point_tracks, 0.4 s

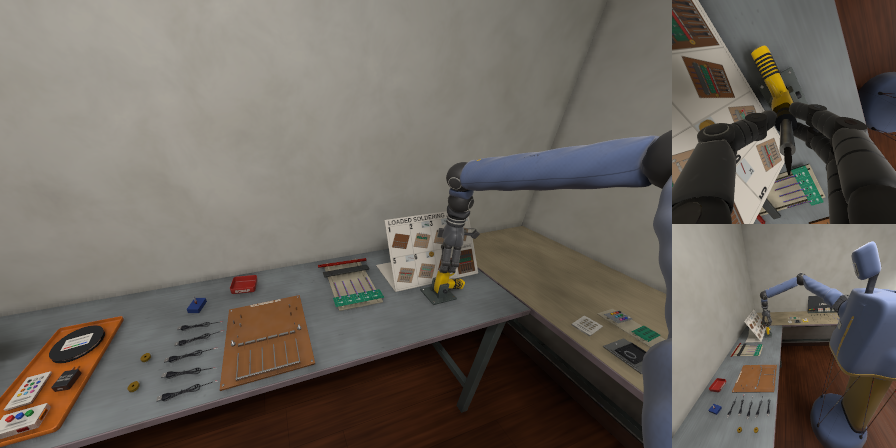R 421 158 945, 1 89 45, -23 44 -87, 16, tips 0 -20 176, 15 16 177, -15 21 178. Base. Head -16 27. Camera 1522, 0 -89 -46
0: (450.9, 237.0, 0.891)
1: (443.9, 261.5, 0.960)
2: (445.3, 266.9, 0.929)
3: (0.000, -0.020, 0.176)
4: (0.015, 0.016, 0.177)
5: (-0.015, 0.021, 0.178)
base: (0.000, 0.000, 0.000)
head: (-0.277, 0.469)

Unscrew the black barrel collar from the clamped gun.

0: (450.0, 236.9, 0.890)
1: (441.6, 262.8, 0.951)
2: (446.3, 265.4, 0.936)
3: (0.000, -0.007, 0.171)
4: (0.015, 0.011, 0.175)
5: (-0.015, 0.009, 0.174)
